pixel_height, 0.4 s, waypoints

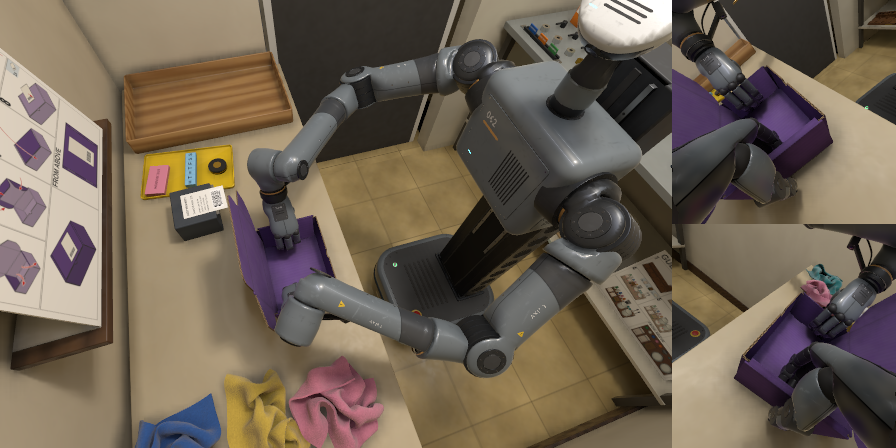R -98 821 433, -5 98 18, 29 18 -94, 32, tips 17 23 124, 26 71 124, 6 72 124, -15 71 121. L -43 824 215, 6 99 -16, 25 -17 -95, 23, tips 17 -29 124, 25 -68 124, 6 -69 125, -14 -64 122. Base. Camera 857, 3 87 49, 100 -4 0

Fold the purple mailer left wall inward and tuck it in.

R289230036500500500499t500500500i500498500m500500500r500500500 L305311033500500500493t500492500i500499501m500500500r500500500 B500500500
